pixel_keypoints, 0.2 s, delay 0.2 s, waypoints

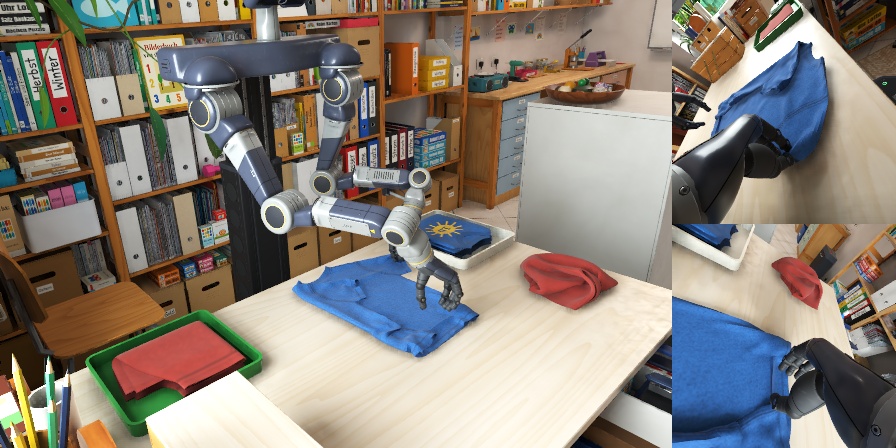R 230 185 1212, -5 93 36, 95 -7 31, 36, tips 15 21 124, 21 72 125, 4 72 125, -13 73 121, -27 75 109. L 190 98 1546, 6 92 38, 55 -35 76, 0, tips 16 -43 125, 23 -56 126, 3 -46 124, -12 -47 122, -28 -49 109. Base. Camera 717, -5 -92 -38

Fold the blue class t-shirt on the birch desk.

R619541518602612517623607517t500500500i500501500m500500500r500500500l500500500 L561492500t503468483i496519492m502506496r500499500l500499500 B499500500
